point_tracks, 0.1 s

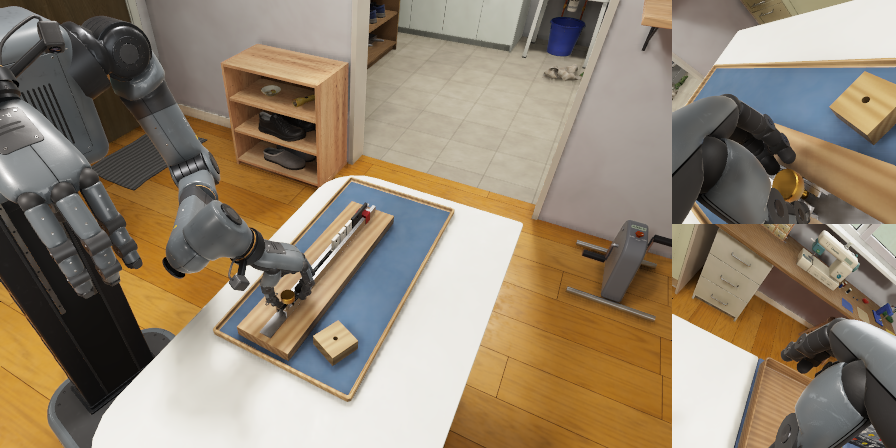R -245 12 454, 0 76 65, 76 42 -49, 96, tips 17 -13 122, 29 106 123, 6 107 125, -18 107 121. L -91 134 873, -2 76 65, -89 28 -36, 36, tips 17 -21 124, 26 -73 125, 6 -73 125, -13 -40 66. Base. Camera 1541, 0 -76 -65
0: (35.2, 125.8, 0.376)
1: (59.2, 210.5, 0.483)
2: (117.6, 262.1, 0.426)
3: (0.017, -0.013, 0.122)
4: (0.029, 0.106, 0.123)
5: (0.006, 0.107, 0.125)
6: (-0.018, 0.107, 0.121)
10: (283.7, 248.0, 0.795)
11: (273.3, 298.8, 0.863)
12: (300.6, 288.8, 0.883)
13: (0.017, -0.021, 0.124)
14: (0.026, -0.073, 0.125)
15: (0.006, -0.073, 0.125)
16: (-0.013, -0.040, 0.066)
base: (0.000, 0.000, 0.000)

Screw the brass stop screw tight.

0: (34.8, 125.3, 0.376)
1: (59.0, 210.0, 0.483)
2: (117.4, 261.5, 0.426)
10: (283.4, 248.0, 0.794)
11: (275.9, 300.5, 0.860)
12: (297.7, 286.3, 0.887)
13: (0.017, -0.022, 0.124)
14: (0.026, -0.072, 0.125)
15: (0.006, -0.072, 0.125)
